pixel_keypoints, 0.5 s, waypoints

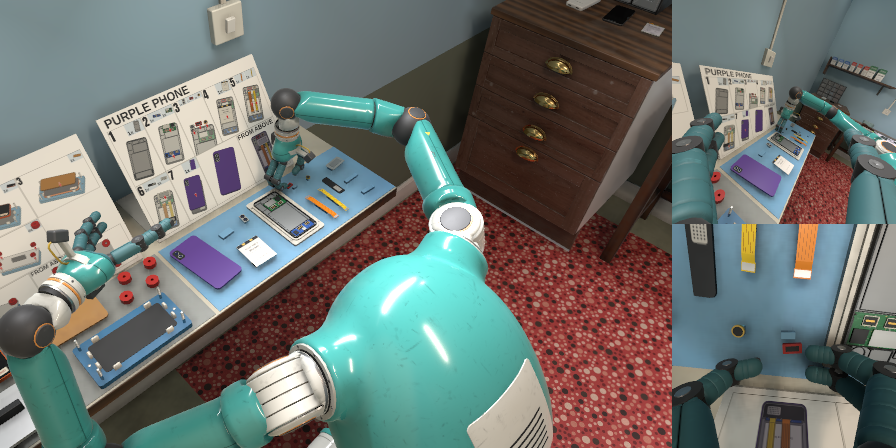R -124 -113 1437, -5 69 73, -57 58 -58, 40, tips 0 -30 130, 12 28 131, -12 28 131. L -344 1 922, 33 -62 71, 91 3 -40, 126, tips 0 75 145, 12 -74 147, -12 -74 147. Base. Camera 967, 4 -70 -72

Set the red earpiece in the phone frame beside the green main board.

R452381507460425507445444507t500500500i500500500m500500500 L247573500328502500262498500 B501500500
